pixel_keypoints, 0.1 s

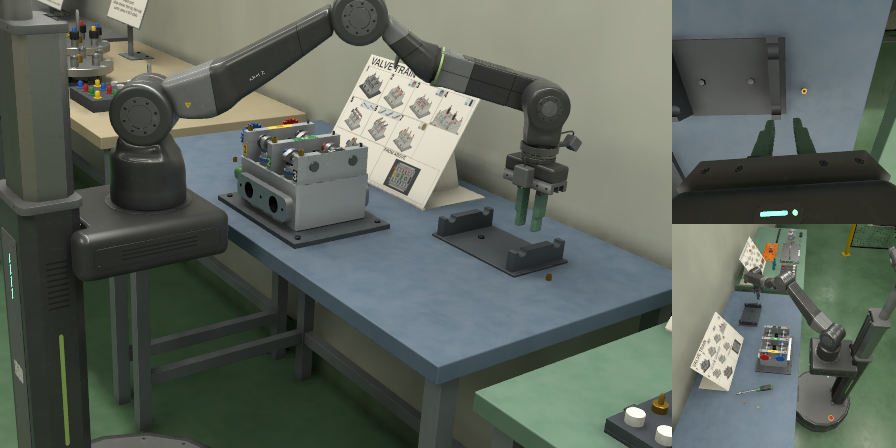R 359 -4 1684, -6 93 36, 62 32 -71, 26. Base. Camera 695, 5 -93 -36

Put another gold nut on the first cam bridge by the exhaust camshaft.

R719429499698516497721525502 B500500500
